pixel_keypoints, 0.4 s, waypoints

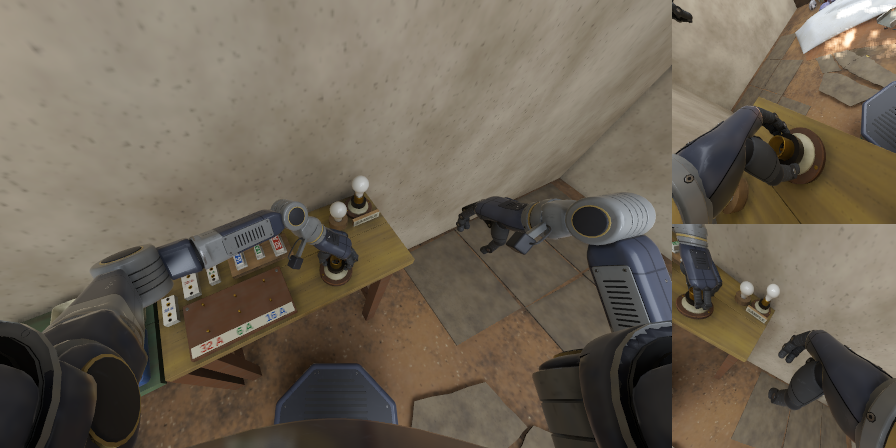R 308 28 580, 0 56 83, -42 -75 51, 50, tips 15 14 124, 24 79 125, 6 79 126, -10 40 66, -21 39 60. L 2 115 752, -1 56 83, -100 -8 4, 45, tips 15 -15 124, 24 -74 126, 7 -75 125, -10 -43 56, -22 -42 51. Base. Head 0 55. Camera 737, 0 -57 -83

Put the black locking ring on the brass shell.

R665467501647534503627502498t500500500i500500500m500500500r500501499l501500499 L499528501494549514505568487t501482498i499509498m500509498r500500500l500500500 B500500500 E501500
